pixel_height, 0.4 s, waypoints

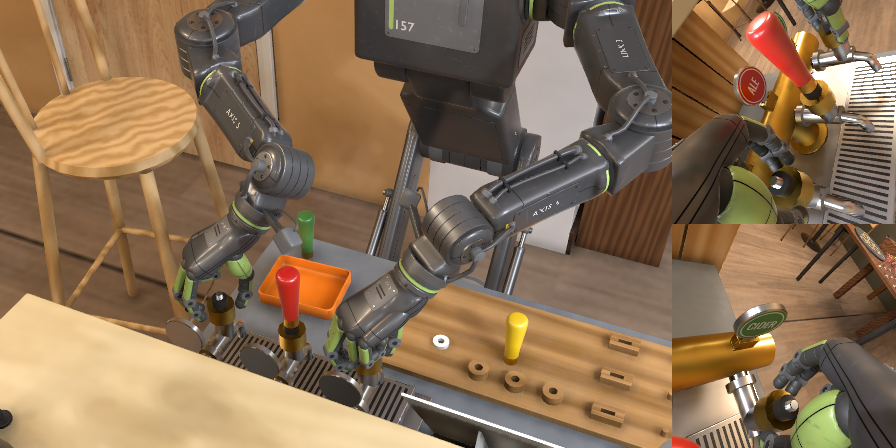R -176 828 802, 0 100 0, -96 0 -28, 41, tips 15 19 124, 23 74 126, 6 74 125, -10 40 65, -21 39 59. L 24 828 712, 0 100 1, 96 0 30, 40, tips 15 -19 124, 23 -74 125, 6 -74 126, -10 -40 66, -21 -40 59. Base. Camera 985, -1 65 76, 100 2 0

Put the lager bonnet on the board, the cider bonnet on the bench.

R220304156500532500489t500505500i500493500m500496500r500500501l500500500 L366352156500533501490t500497500i500507500m500508500r500500500l500500501 B500500500
